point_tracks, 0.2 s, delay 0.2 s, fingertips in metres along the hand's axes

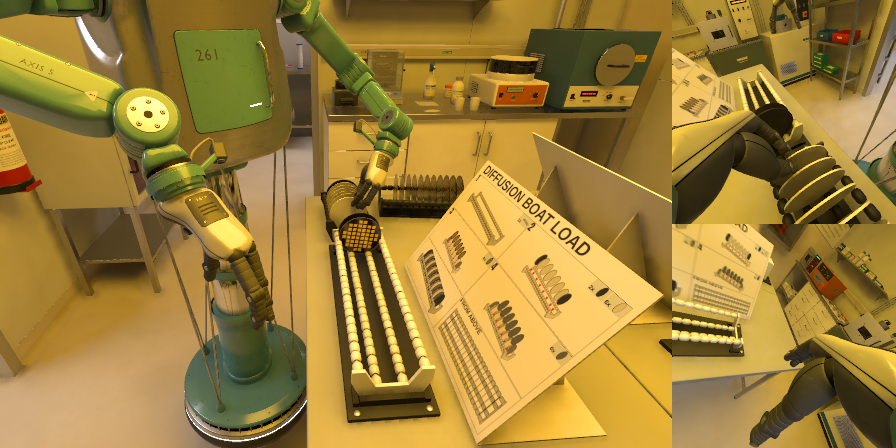R -129 88 459, -1 87 50, 75 33 -57, 96, tips 15 -12 123, 21 106 124, 4 106 125. L 53 -59 931, -47 72 51, -4 -59 80, 0, tips 15 -39 125, 21 -53 126, 4 -53 126. Base. Camera 517, 1 -87 -50
0: (219.7, 208.2, 0.400)
1: (209.1, 272.9, 0.492)
2: (262.6, 313.4, 0.426)
3 thumb: (0.015, -0.012, 0.123)
4 index: (0.021, 0.106, 0.124)
5 middle: (0.004, 0.106, 0.125)
10: (380.0, 163.0, 0.870)
11: (355.0, 198.2, 0.939)
12: (355.6, 202.4, 0.923)
13 thumb: (0.015, -0.039, 0.125)
14 index: (0.021, -0.053, 0.126)
15 middle: (0.004, -0.053, 0.126)
base: (0.000, 0.000, 0.000)

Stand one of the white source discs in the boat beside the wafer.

0: (219.8, 208.0, 0.400)
1: (209.1, 272.8, 0.493)
2: (262.6, 313.2, 0.426)
10: (378.2, 154.8, 0.887)
11: (354.6, 194.8, 0.936)
12: (356.1, 197.6, 0.919)
13 thumb: (0.016, -0.050, 0.120)
14 index: (0.021, -0.049, 0.123)
15 middle: (0.004, -0.051, 0.123)
